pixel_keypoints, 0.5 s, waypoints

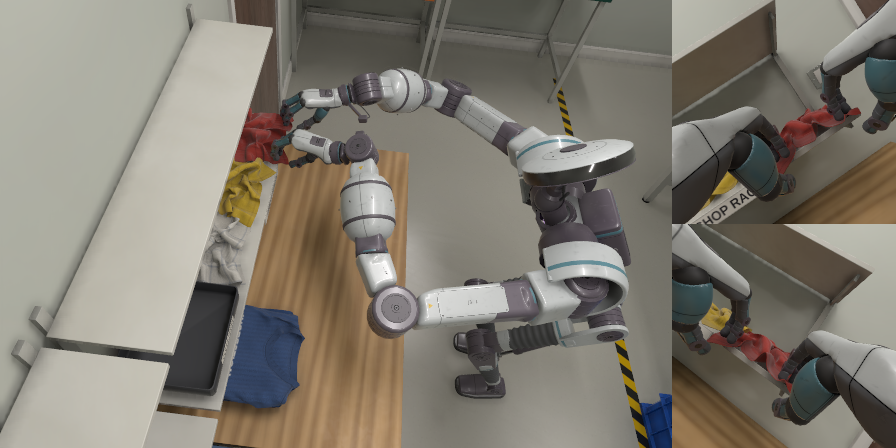R -131 -320 1591, -64 50 59, -76 -30 -57, 33, tips 21 32 153, 30 84 155, 6 87 155. L -147 -197 1500, -62 34 71, 75 52 40, 31, tips 21 -33 153, 29 -82 155, 6 -85 155. Base. Camera 2194, 7 -58 -81

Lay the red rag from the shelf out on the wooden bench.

R479312500462352498451344502t500508499i500491499m500493499 L471372500454405498444394502t500494500i500507500m500508500 B500500500
